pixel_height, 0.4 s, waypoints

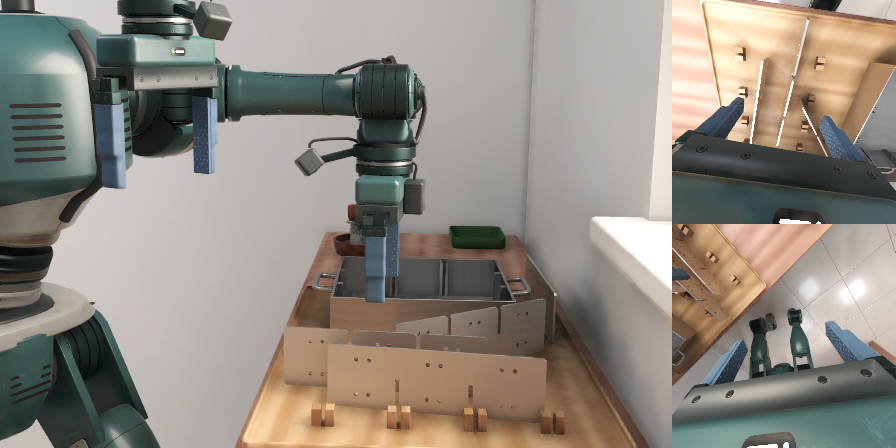R -162 106 834, 0 100 0, -53 0 -85, 110. L 54 251 987, 0 100 0, 19 0 98, 106. Base. Camera 397, 0 19 98, 100 0 0

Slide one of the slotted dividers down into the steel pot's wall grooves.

R161166291 L382295124500499500442 B500500500
